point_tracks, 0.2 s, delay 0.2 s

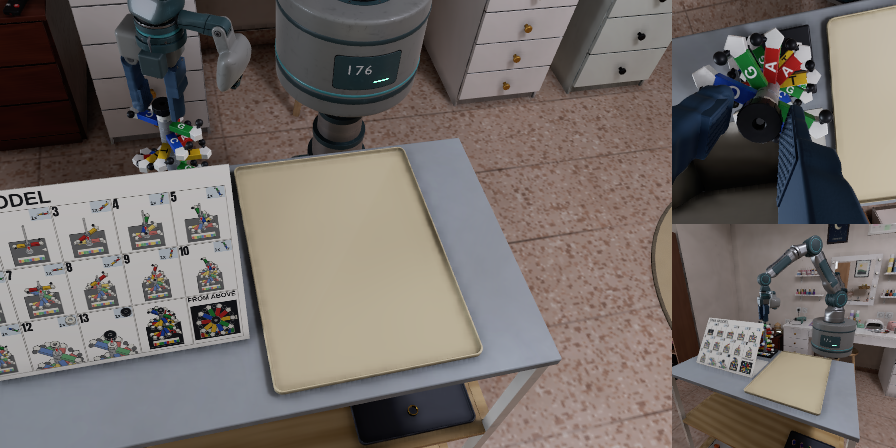R -253 -179 990, -8 59 80, 97 23 -8, 40. Base. Camera 962, 8 -59 -80
0: (161.9, 44.8, 0.894)
1: (154.5, 103.6, 0.993)
2: (190.9, 112.1, 0.988)
base: (0.000, 0.000, 0.000)

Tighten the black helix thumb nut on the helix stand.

0: (160.9, 37.3, 0.903)
1: (155.0, 108.1, 0.986)
2: (188.0, 92.7, 1.012)
